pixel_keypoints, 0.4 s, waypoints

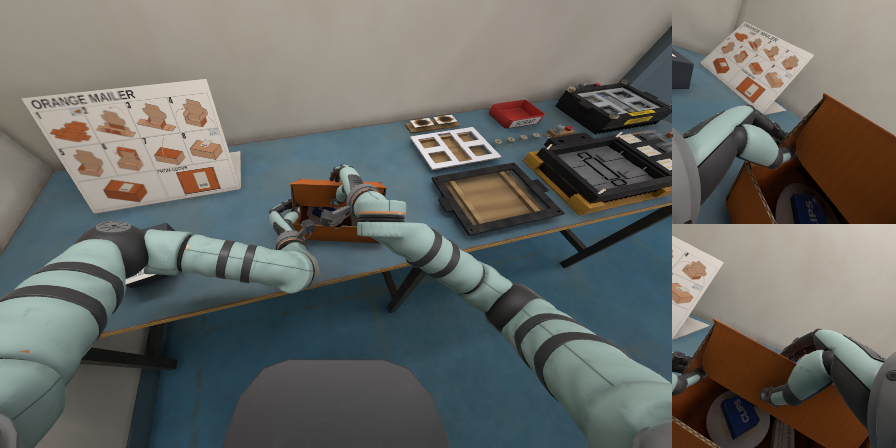R -4 -83 549, -40 12 91, 4 -99 15, 43, tips 13 9 104, 17 65 106, 3 65 105. L -105 -52 592, 35 -59 73, 93 30 -20, 0, tips 14 -33 104, 18 -44 106, 2 -43 106. Base. Head 0 46. Camera 554, 0 -56 -83

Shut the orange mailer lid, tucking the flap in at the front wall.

R522415509497465495498436505t498505500i500500500m500500501 L432512502463472501453467504t500503500i500496500m501496500 B500500501
